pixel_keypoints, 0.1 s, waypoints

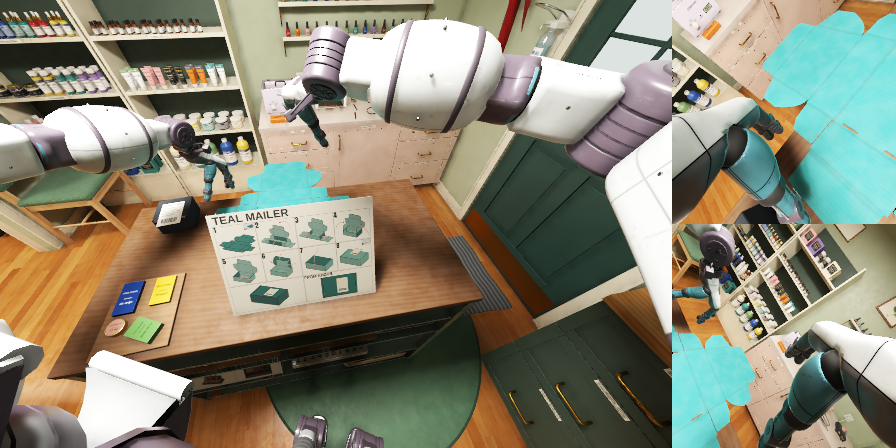R -79 -274 626, 10 29 95, -64 -72 29, 119, tips 21 -14 152, 30 130 154, 6 130 154. L -454 -131 872, -6 87 49, -18 47 -86, 119, tips 22 14 152, 30 -130 154, 6 -130 154. Base. Head 14 49. Camera 660, 0 -66 -75

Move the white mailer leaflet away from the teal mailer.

R456299507478387450459350508t500500500i500500500m500500500 L377402500371458500394440500 B500500500 E499499
